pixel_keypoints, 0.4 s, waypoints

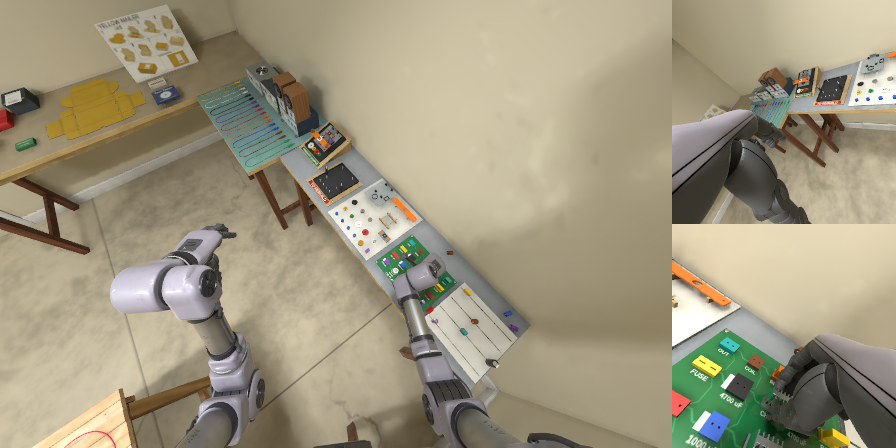R 349 166 898, 1 37 93, 83 -53 20, 13, tips 14 32 124, 22 59 125, 5 60 125, -12 43 56, -28 40 51. L -290 81 579, -7 38 92, -5 92 -38, 96, tips 15 12 123, 26 -105 124, 5 -106 125, -16 -106 122, -40 -102 103. Base. Head -6 64. Camera 930, 0 -43 -90

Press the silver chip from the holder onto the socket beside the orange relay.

R597550500581565499589556502t501496501i501507500m500505501r500498506l500499506 L365524500t500500500l500500500 B500500500
